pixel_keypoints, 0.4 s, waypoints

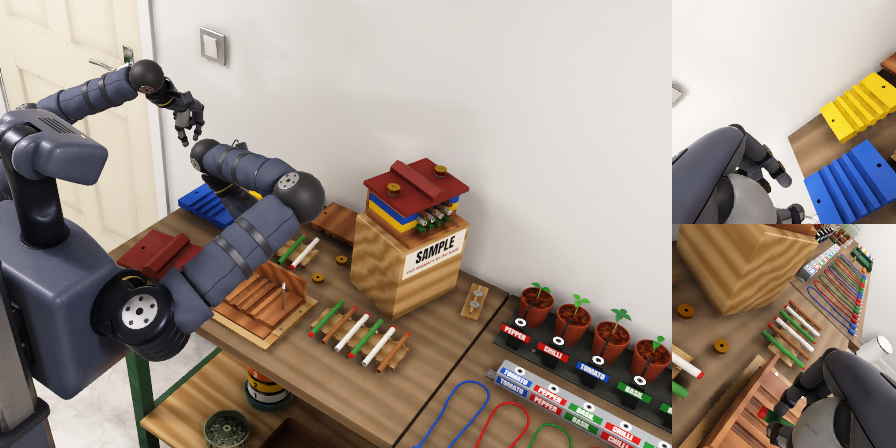R -180 38 1596, -7 79 61, 89 33 -32, 0, tips 15 36 124, 16 57 125, 7 45 65, -10 42 57, -22 41 52. L -349 -206 1729, -7 79 61, -56 47 -68, 8, tips 15 -30 124, 15 -63 125, 6 -43 75, -10 -40 66, -22 -39 60. Base. Camera 1153, 7 -79 -61

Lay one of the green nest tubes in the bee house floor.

R419505527415563527424570525t501508498i501493498m500500500r501499501l501499501 L352304500t500500500i500499501m500499500r499500500l501500500 B500500500
